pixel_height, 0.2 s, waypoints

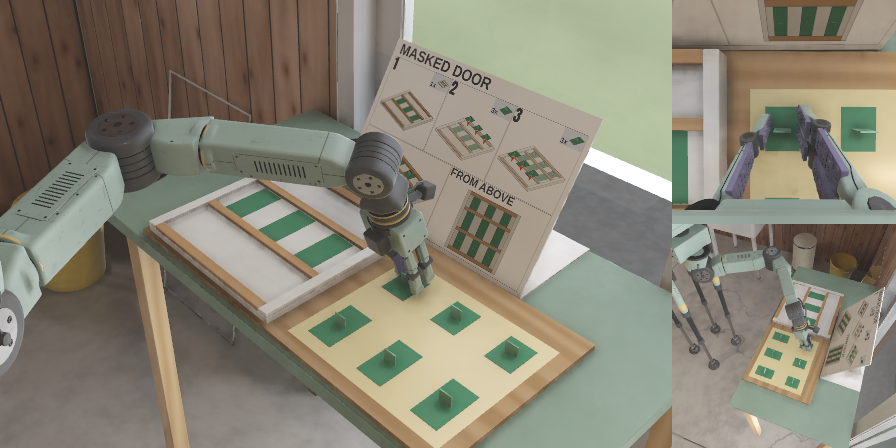R 110 818 1026, 26 94 23, 67 0 -75, 34. Camera 854, 0 58 82, 100 1 0

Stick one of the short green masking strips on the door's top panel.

R409270036499500500466
